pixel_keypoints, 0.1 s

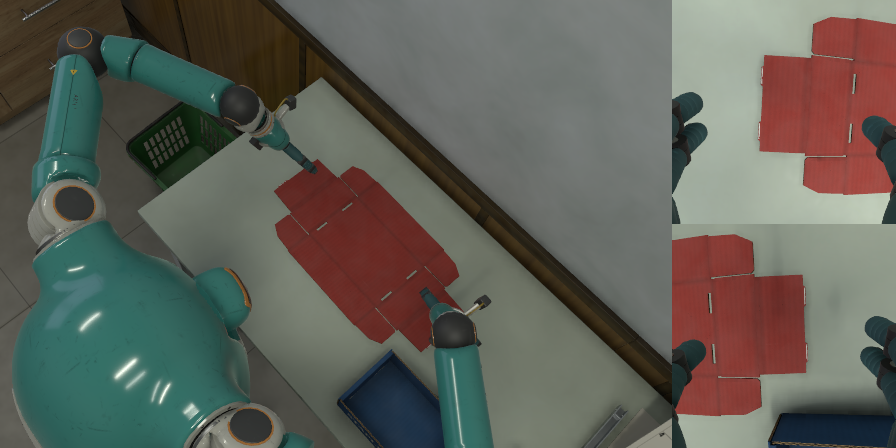R 218 186 1322, 13 4 99, 64 76 -11, 110, tips 0 -65 146, 12 63 147, -12 63 147. L -93 -155 1450, 35 26 90, 66 61 -43, 110, tips 0 64 146, 12 -63 147, -12 -63 147. Base. Camera 1401, 5 -40 -91

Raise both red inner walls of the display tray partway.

R615650510591608509630677510t500507500i500489500m500489500 L434359509473416511440372506t500493500i500511500m500511500 B500500500
